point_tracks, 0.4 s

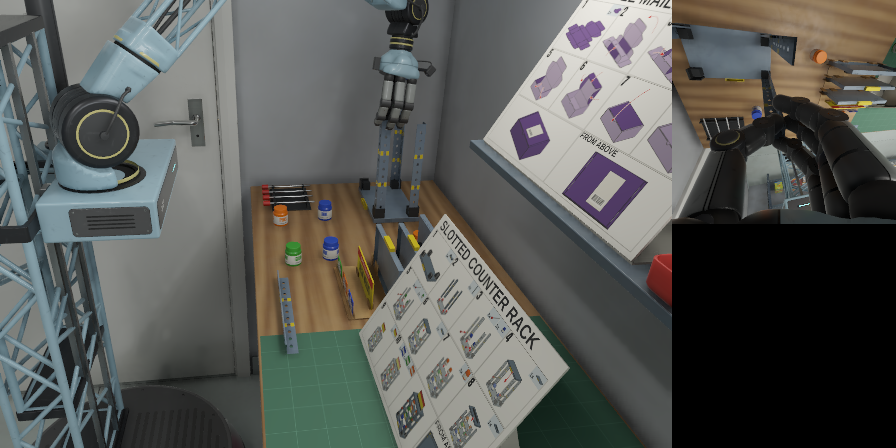R 141 -270 1448, -13 96 23, 19 25 -95, 0, tips 0 -12 176, 30 -6 174, 0 8 179, -30 -7 173. Base. Camera 1509, 3 -89 -45
0: (396.1, 72.0, 1.420)
1: (387.9, 119.0, 1.457)
2: (390.1, 119.6, 1.438)
3: (0.000, -0.012, 0.176)
4: (0.030, -0.006, 0.174)
5: (0.000, 0.008, 0.179)
6: (-0.030, -0.007, 0.173)
base: (0.000, 0.000, 0.000)

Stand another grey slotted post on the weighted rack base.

0: (395.6, 76.9, 1.425)
1: (387.5, 123.6, 1.463)
2: (389.7, 124.2, 1.444)
3: (0.000, -0.005, 0.173)
4: (0.030, -0.003, 0.176)
5: (0.000, -0.009, 0.171)
6: (-0.030, -0.005, 0.174)
